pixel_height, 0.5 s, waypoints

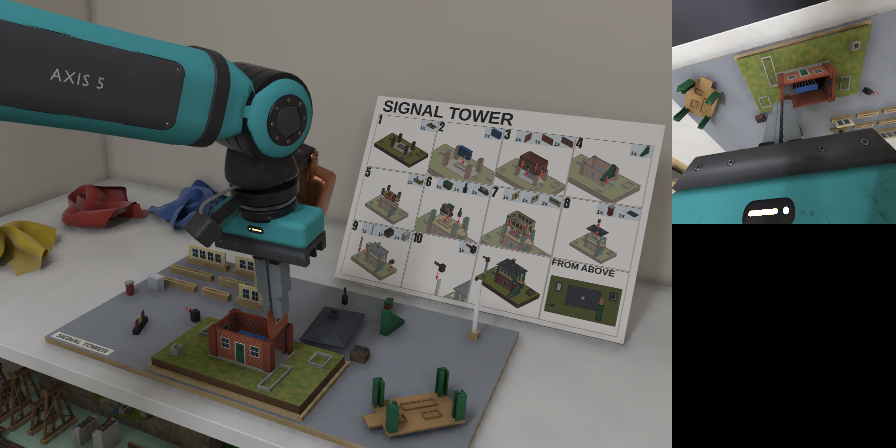R -61 347 644, 5 99 11, -90 0 44, 2. Camera 450, 1 36 93, 100 -2 0

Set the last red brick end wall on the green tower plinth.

R277315085487501507499
